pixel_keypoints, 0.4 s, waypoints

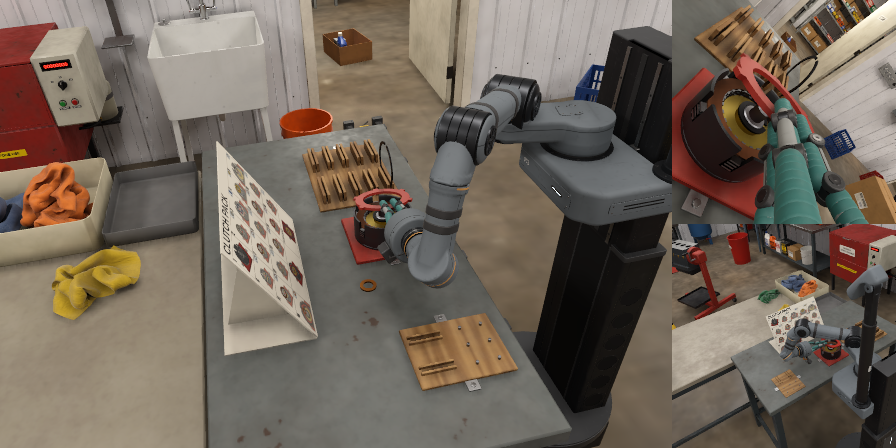R 123 -40 1268, -18 -38 91, -11 -91 -41, 12. Base. Camera 1753, -6 -80 -60

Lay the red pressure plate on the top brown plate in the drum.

R568512507552486504552474507 B500500500
